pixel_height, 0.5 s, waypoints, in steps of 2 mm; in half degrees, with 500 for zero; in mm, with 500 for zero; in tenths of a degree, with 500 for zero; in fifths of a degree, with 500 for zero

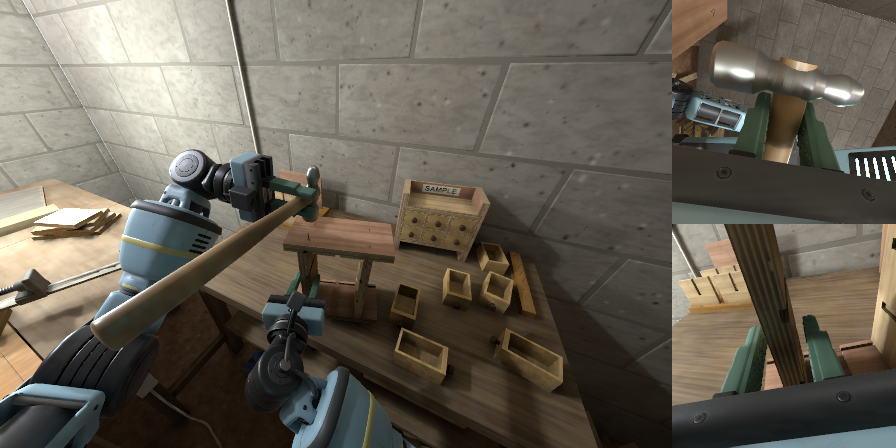R -65 395 350, 13 8 99, 99 0 -13, 33. L -46 178 320, 95 10 -31, 10 -100 -2, 24. Base. Head -4 35. Camera 1330, 0 57 82, 100 0 0

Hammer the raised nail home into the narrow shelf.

R306278468500500500467 L307201577500500500476 B500500500 E501500
